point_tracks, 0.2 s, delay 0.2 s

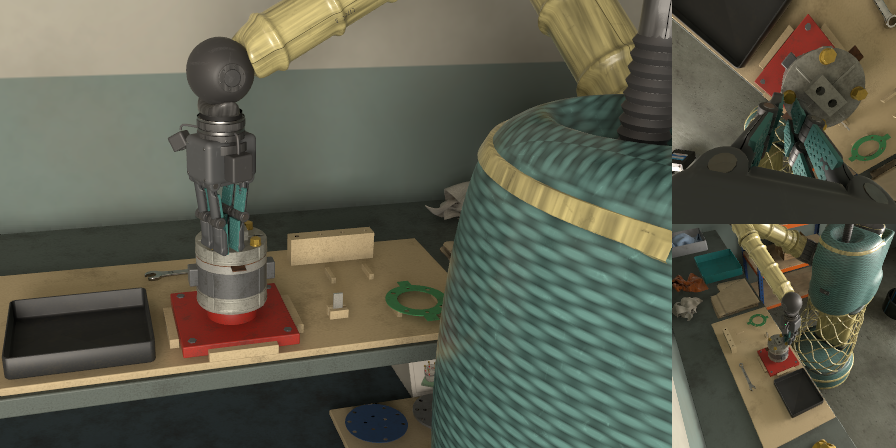R -158 17 1138, -4 92 38, 74 -23 63, 13. Base. Camera 642, 3 -92 -38
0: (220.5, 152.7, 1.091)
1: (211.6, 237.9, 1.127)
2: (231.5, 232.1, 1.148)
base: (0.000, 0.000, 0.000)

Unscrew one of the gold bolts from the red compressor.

0: (221.3, 151.9, 1.092)
1: (214.7, 236.8, 1.129)
2: (230.1, 231.7, 1.148)
